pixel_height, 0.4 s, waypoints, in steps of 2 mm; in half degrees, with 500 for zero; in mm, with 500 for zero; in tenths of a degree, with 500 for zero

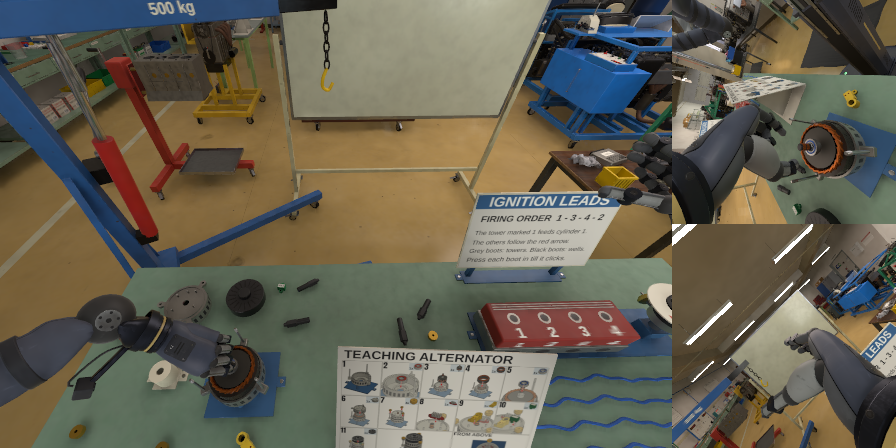R 394 202 301, -66 -7 75, 74 -25 62, 96, tips 15 -12 123, 21 106 124, 4 106 125, -13 107 122, -28 104 102. L -241 590 186, 17 93 32, -88 -1 47, 27, tips 15 -17 124, 15 -76 125, 7 -43 74, -10 -40 66, -21 -39 59. Base. Camera 1604, 0 72 70, 100 0 0

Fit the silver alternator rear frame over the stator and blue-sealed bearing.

R630166701 L219356507500500500513t500511501i500486499m499497509r500500503l501500500 B500500500
